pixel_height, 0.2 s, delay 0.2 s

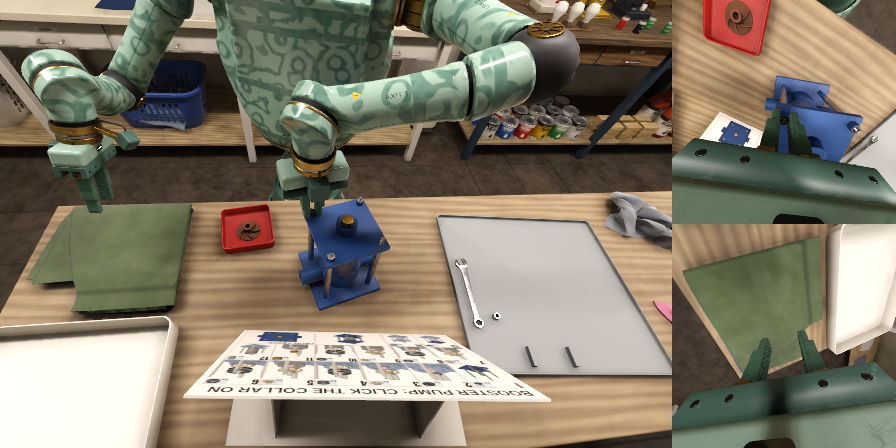R -413 489 387, -7 94 -33, 11 -33 -94, 38. L -9 466 369, 0 100 0, 95 0 31, 12. Base. Camera 660, 6 81 59, 100 -8 0

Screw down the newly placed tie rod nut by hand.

L311209194500523500488
